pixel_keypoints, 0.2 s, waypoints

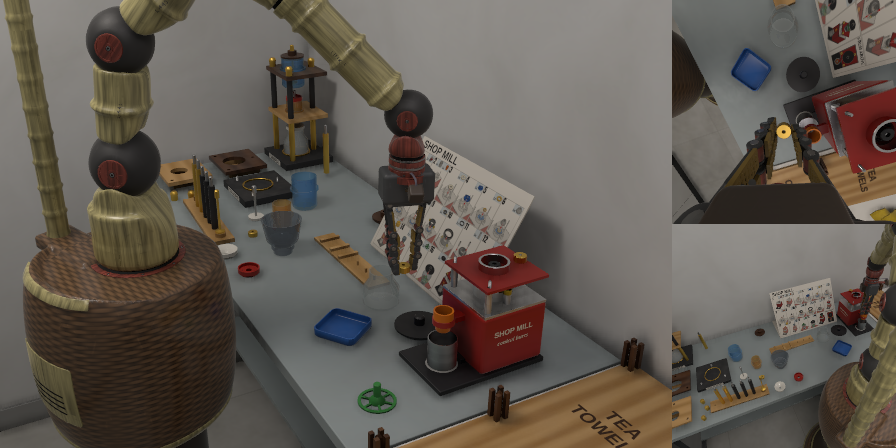R 125 65 1456, 1 90 43, 99 -7 14, 23. Camera 907, -2 -90 -43

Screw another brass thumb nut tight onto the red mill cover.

R595453482584548479601540486
